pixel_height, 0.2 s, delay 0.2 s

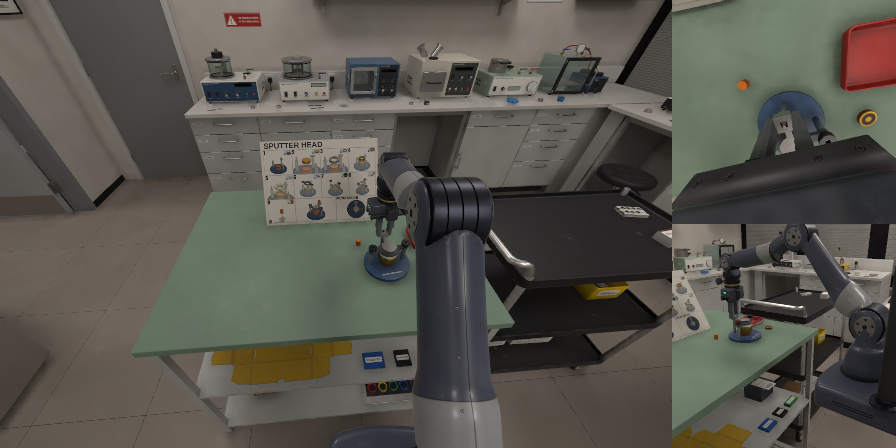R 148 551 612, 1 100 0, 98 0 21, 23. Base. Head 3 40. Camera 649, 0 65 76, 100 0 0

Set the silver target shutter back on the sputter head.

R383230098500500500514 B500500500
